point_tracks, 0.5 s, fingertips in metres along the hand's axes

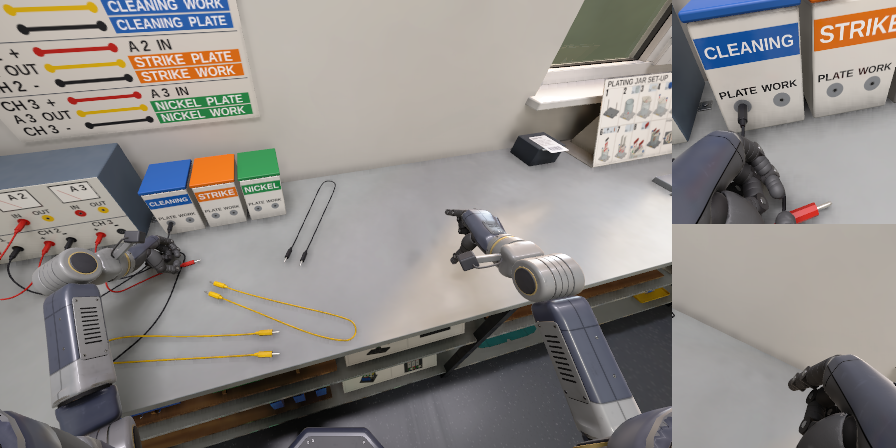R 276 26 634, -15 26 95, 0 -96 27, 72, tips 15 -12 123, 16 105 124, 6 44 74, -10 40 66, -21 39 60. L -399 97 688, 45 47 76, 39 66 -64, 4, tips 18 -33 105, 18 -61 106, 6 -44 73, -10 -41 65, -21 -39 59. Base. Head 0 46. Camera 581, 0 -70 -72
0: (485.8, 220.2, 0.519)
1: (453.3, 253.2, 0.621)
2: (448.8, 215.6, 0.646)
3 thumb: (0.015, -0.012, 0.123)
4 index: (0.016, 0.105, 0.124)
5 middle: (0.006, 0.044, 0.074)
6 ring: (-0.010, 0.040, 0.066)
7 little: (-0.021, 0.039, 0.060)
10: (132.4, 241.1, 0.597)
11: (180.3, 264.1, 0.680)
12: (180.1, 257.1, 0.696)
13 thumb: (0.018, -0.033, 0.105)
14 index: (0.018, -0.061, 0.106)
15 middle: (0.006, -0.044, 0.073)
16 ring: (-0.010, -0.041, 0.065)
17 little: (-0.021, -0.039, 0.059)
base: (0.000, 0.000, 0.000)
head: (-0.001, 0.799)

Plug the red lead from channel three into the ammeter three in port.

0: (485.7, 220.2, 0.519)
1: (453.2, 253.1, 0.622)
2: (448.8, 215.7, 0.646)
4 index: (0.016, 0.106, 0.124)
5 middle: (0.006, 0.043, 0.075)
6 ring: (-0.009, 0.041, 0.067)
10: (144.9, 245.8, 0.618)
11: (189.8, 268.0, 0.700)
12: (189.2, 260.0, 0.718)
13 thumb: (0.018, -0.030, 0.107)
14 index: (0.018, -0.063, 0.108)
15 middle: (0.006, -0.044, 0.075)
16 ring: (-0.010, -0.041, 0.066)
17 little: (-0.021, -0.039, 0.060)
head: (-0.001, 0.801)
